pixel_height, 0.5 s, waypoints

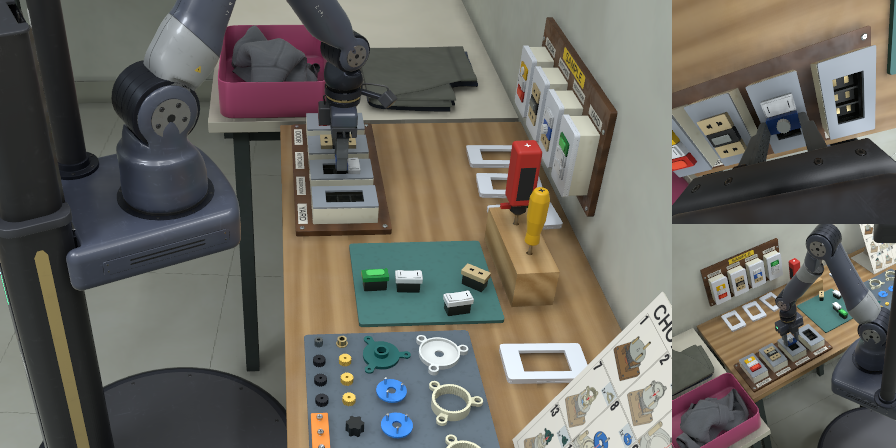R 25 868 1447, -1 100 -1, 6 -1 -100, 43. Base. Camera 943, 1 58 82, 100 -2 0

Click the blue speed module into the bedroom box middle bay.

R339166055500500500490 B500500500
